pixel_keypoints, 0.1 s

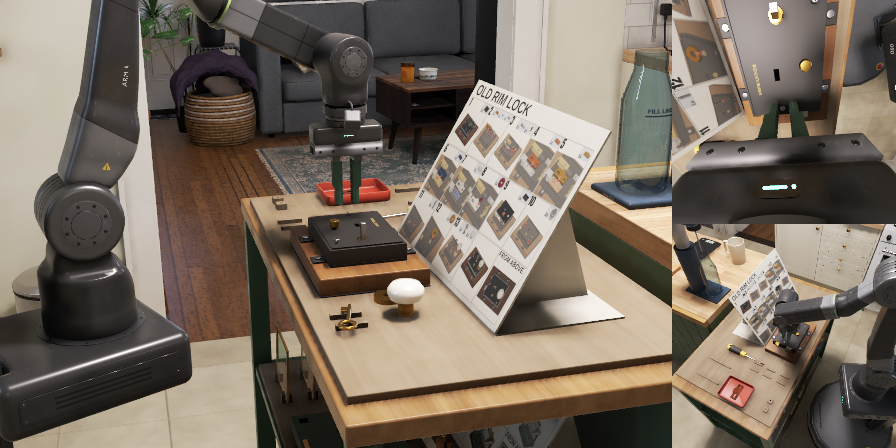R 18 -46 1515, 2 95 31, -98 9 -19, 16. Base. Camera 542, -2 -95 -31

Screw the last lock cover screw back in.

R506345488517451492499456484
